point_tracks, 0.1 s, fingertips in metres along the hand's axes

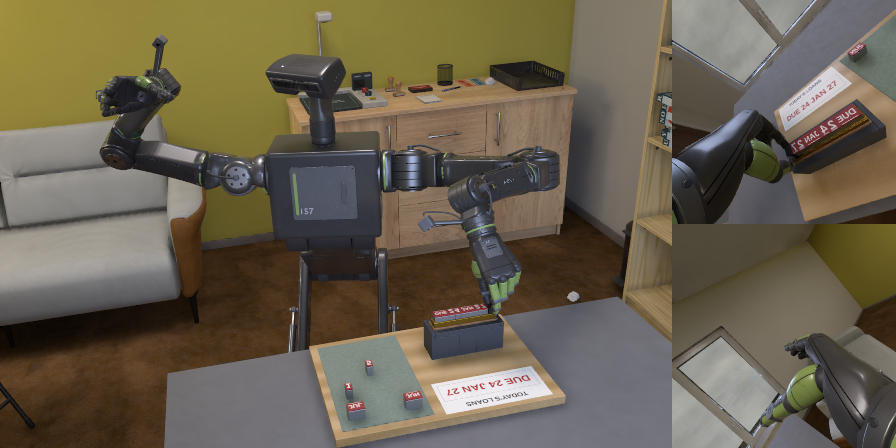R -386 -252 1298, 49 36 -80, -86 5 -51, 96, tips 15 -12 123, 21 106 124, 4 106 125, -13 107 122, -28 104 102. L 307 159 1308, 17 88 44, -25 -40 88, 6, tips 16 -32 124, 16 -60 125, 7 -45 63, -10 -43 56, -22 -41 51. Base. Camera 820, -6 -91 -42
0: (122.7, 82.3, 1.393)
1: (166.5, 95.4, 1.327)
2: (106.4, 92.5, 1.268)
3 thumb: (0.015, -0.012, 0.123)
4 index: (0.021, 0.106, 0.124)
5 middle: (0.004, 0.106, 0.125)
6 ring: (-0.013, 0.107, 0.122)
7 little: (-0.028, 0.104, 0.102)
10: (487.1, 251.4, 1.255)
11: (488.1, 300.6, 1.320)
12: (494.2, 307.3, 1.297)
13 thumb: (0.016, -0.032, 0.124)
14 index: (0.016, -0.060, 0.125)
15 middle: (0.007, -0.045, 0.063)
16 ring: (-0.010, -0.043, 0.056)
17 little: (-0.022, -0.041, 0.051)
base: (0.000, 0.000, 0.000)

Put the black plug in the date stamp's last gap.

0: (122.5, 82.4, 1.393)
1: (166.4, 95.4, 1.327)
2: (106.3, 92.5, 1.268)
10: (487.0, 251.2, 1.255)
11: (488.0, 300.4, 1.319)
12: (494.1, 307.1, 1.296)
13 thumb: (0.016, -0.030, 0.124)
14 index: (0.016, -0.061, 0.125)
15 middle: (0.006, -0.045, 0.062)
16 ring: (-0.010, -0.044, 0.055)
17 little: (-0.021, -0.041, 0.051)
